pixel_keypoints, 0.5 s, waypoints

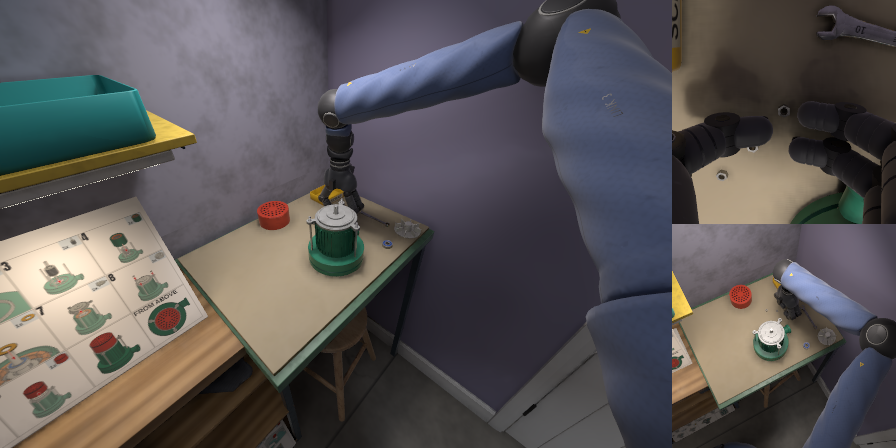R 13 -28 886, 1 80 60, 83 33 -45, 15, tips 0 -20 159, 15 20 160, -15 15 158. Base. Head -8 36. Camera 534, 0 -80 -60

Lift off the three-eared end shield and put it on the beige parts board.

R503388402499437432507452388t500484500i500515500m500519502 B500500500 E500500
